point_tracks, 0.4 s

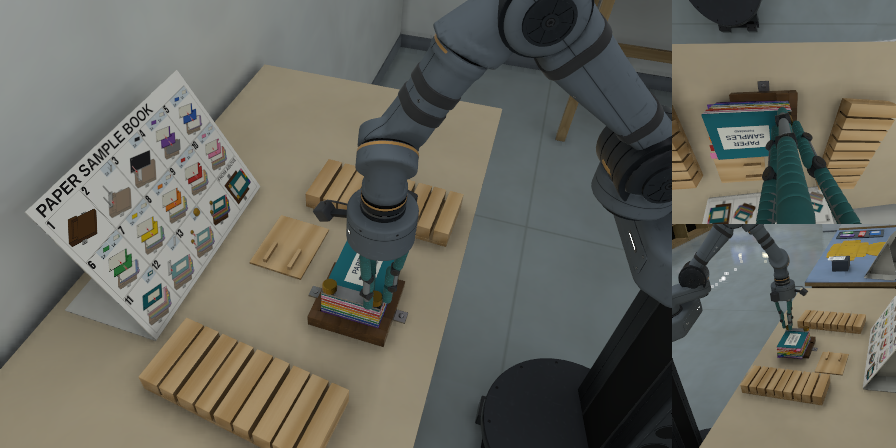R 64 115 916, 0 70 71, 37 66 -65, 23. Base. Camera 832, 0 -70 -72
0: (378.7, 243.6, 0.830)
1: (369.0, 283.3, 0.930)
2: (379.8, 302.9, 0.902)
base: (0.000, 0.000, 0.000)

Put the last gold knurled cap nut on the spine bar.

0: (378.5, 244.1, 0.830)
1: (372.0, 288.7, 0.923)
2: (376.6, 297.9, 0.910)
